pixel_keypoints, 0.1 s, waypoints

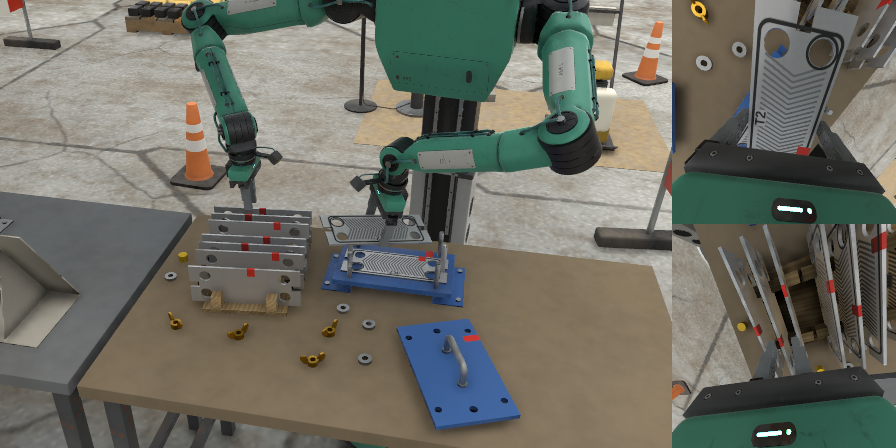R -219 -57 1723, 6 82 57, -21 57 -79, 22. L 98 6 1617, -20 74 63, -24 -67 71, 99. Base. Camera 1879, 1 -85 -53

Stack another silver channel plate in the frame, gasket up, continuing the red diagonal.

R407404510413460508409473507 L556443509545484506551526505 B500499500
